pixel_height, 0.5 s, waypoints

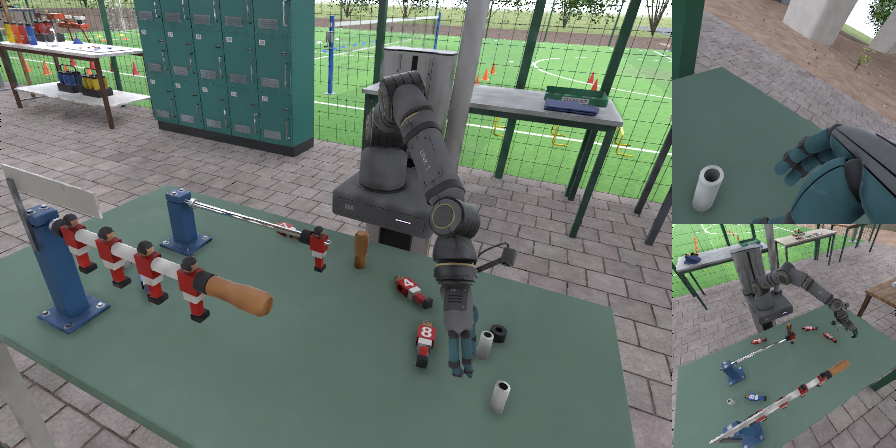R 221 477 445, 29 95 -15, -43 -2 -90, 42, tips 13 12 105, 18 66 105, 3 66 106. Base. Camera 560, 2 48 87, 100 -3 0

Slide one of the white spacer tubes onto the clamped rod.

R470362076501504497499t500499500i500500500m500500500 B500500500
